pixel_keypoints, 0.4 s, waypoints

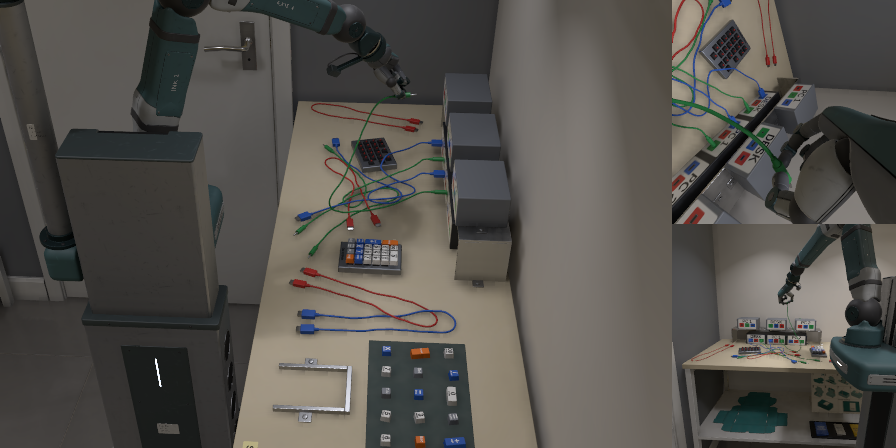R 155 -276 1835, 57 79 20, 23 -39 89, 1, tips 17 34 107, 21 54 109, 7 45 62. Base. Camera 1184, 0 -80 -60

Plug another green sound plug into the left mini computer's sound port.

R539244500568313501570310498t500503498i500491494m500500501 B586500500
